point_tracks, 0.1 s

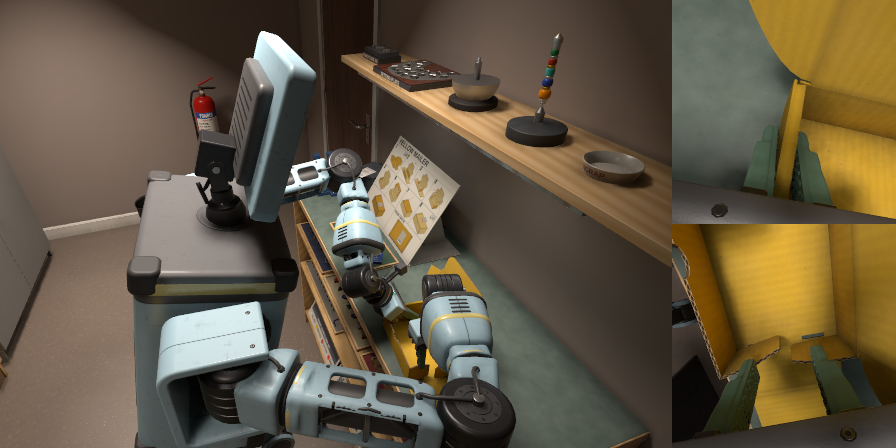R 219 307 939, 4 83 55, 96 -18 20, 46. L 205 241 1118, 70 48 53, 23 55 -80, 13. Base. Camera 848, -3 -83 -55
0: (436.7, 321.5, 0.872)
1: (418.2, 362.1, 0.932)
2: (445.0, 355.0, 0.945)
10: (382.7, 295.0, 1.054)
11: (413.3, 316.6, 1.105)
12: (408.7, 307.7, 1.131)
base: (0.000, 0.000, 0.000)

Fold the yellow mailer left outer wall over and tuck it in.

0: (437.0, 324.8, 0.878)
1: (417.7, 364.9, 0.937)
2: (444.9, 357.9, 0.951)
10: (383.4, 299.8, 1.060)
11: (413.3, 319.4, 1.115)
12: (409.1, 311.4, 1.138)
